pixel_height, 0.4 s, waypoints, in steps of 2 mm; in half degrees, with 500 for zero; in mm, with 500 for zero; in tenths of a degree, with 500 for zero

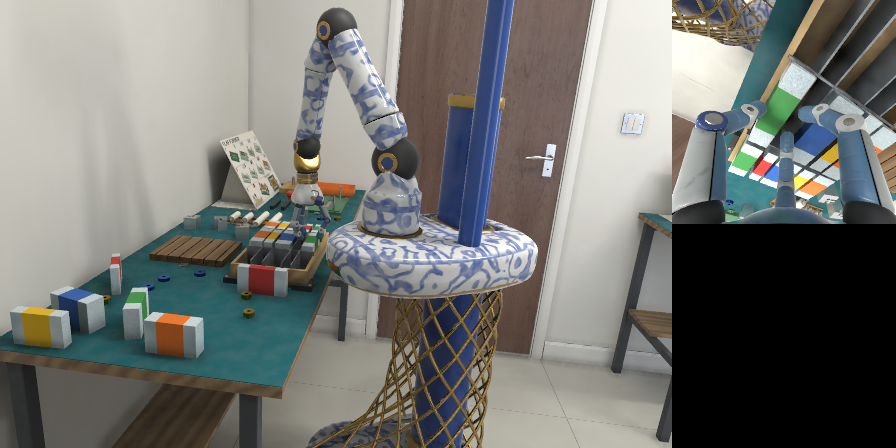R -58 448 1414, 5 100 -2, -99 5 13, 39, tips 0 -31 148, 21 16 145, -20 16 145. Base. Camera 1342, 1 28 96, 100 -5 0

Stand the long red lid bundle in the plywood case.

R294233458499446501532t500488499i517507501m482507501
